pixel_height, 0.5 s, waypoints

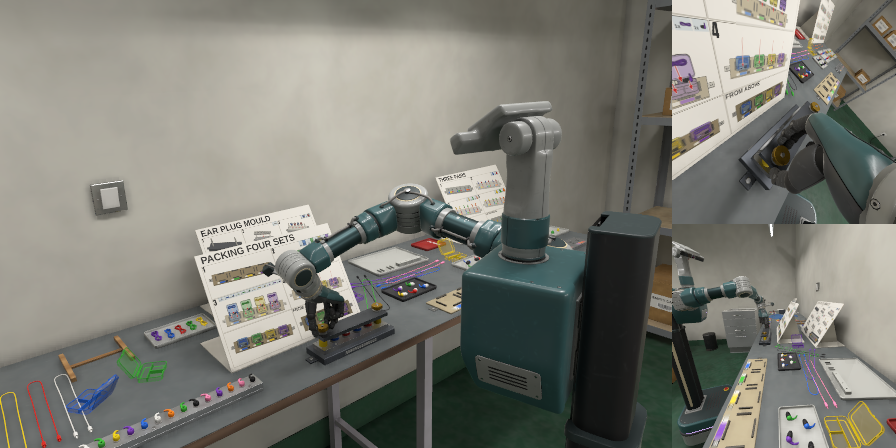R -61 587 1120, -1 100 1, 59 -1 81, 37, tips 15 21 124, 24 73 126, 7 73 125, -10 40 64, -22 40 58. Base. Camera 668, -1 27 96, 100 5 0

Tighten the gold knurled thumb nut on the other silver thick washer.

R322326080501385499500t500500500i500500500m500500500r500500502l500500501
